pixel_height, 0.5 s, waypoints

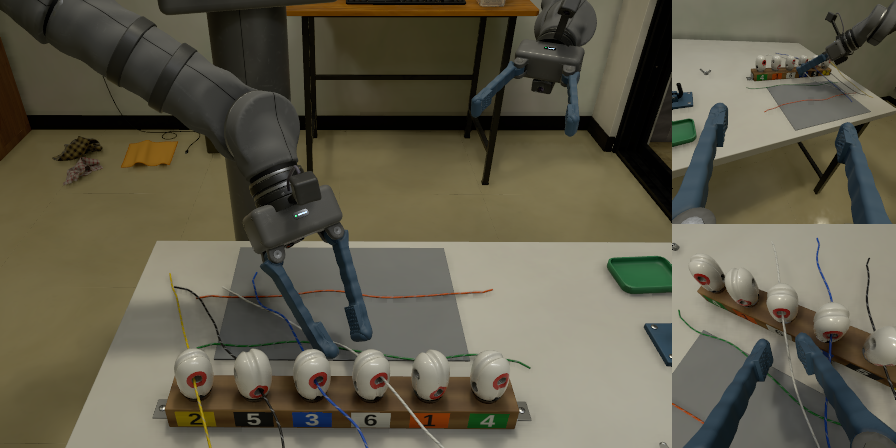R 5 463 447, 39 73 -57, -82 0 -57, 28. L 276 359 795, -46 27 -84, -88 0 48, 124. Camera 520, 0 57 82, 100 0 0

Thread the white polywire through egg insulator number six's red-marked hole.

R337333052498497499500 L522113161
